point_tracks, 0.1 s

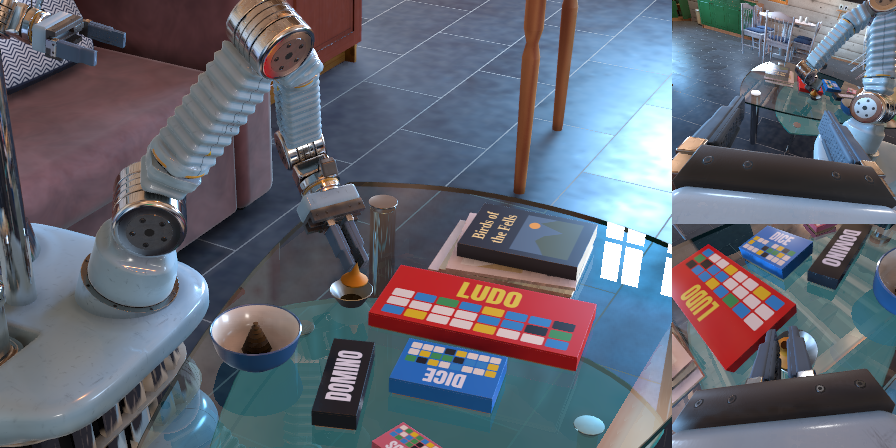R 30 58 1791, 40 85 -34, -87 23 -43, 14. L -419 -319 2030, 93 30 -21, -34 44 -83, 94. Camera 984, 0 -88 -48
0: (324.0, 195.9, 1.832)
1: (362.8, 256.6, 1.799)
2: (344.4, 261.9, 1.784)
10: (45.7, 29.1, 2.055)
11: (87.2, 56.9, 1.982)
12: (119.2, 37.1, 2.077)

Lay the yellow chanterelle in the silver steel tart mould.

0: (323.5, 196.5, 1.833)
1: (361.9, 257.3, 1.799)
2: (344.4, 262.3, 1.785)
10: (45.6, 29.2, 2.055)
11: (87.1, 56.9, 1.982)
12: (119.1, 37.1, 2.077)
